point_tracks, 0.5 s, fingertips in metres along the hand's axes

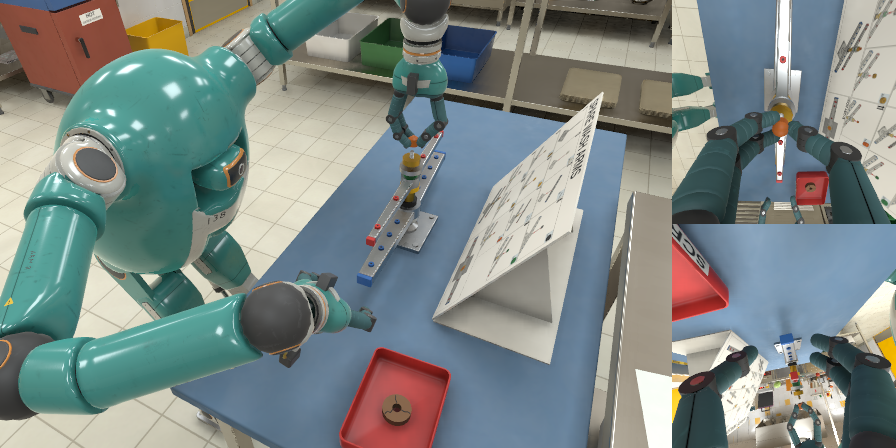R 8 115 708, 30 8 95, -86 -42 30, 58, tips 0 -38 146, 12 37 146, -12 37 147. L 142 -154 846, 5 76 65, 89 27 -38, 6, tips 0 11 145, 12 -12 146, -12 -11 146. Base. Camera 663, -4 -75 -66
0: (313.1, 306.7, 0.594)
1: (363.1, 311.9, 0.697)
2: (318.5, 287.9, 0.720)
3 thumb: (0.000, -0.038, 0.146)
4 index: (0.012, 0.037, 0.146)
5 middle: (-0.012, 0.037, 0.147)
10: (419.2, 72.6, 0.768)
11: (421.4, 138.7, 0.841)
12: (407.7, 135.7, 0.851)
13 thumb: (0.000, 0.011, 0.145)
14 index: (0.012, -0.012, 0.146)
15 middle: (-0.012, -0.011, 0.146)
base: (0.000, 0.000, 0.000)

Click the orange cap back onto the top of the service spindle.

0: (313.1, 306.4, 0.594)
1: (363.1, 311.7, 0.696)
2: (318.5, 287.6, 0.720)
4 index: (0.012, 0.037, 0.147)
5 middle: (-0.012, 0.037, 0.146)
10: (418.1, 76.5, 0.768)
11: (419.3, 140.9, 0.844)
12: (408.7, 138.6, 0.852)
13 thumb: (0.000, -0.004, 0.137)
14 index: (0.012, 0.001, 0.141)
15 middle: (-0.012, 0.000, 0.141)
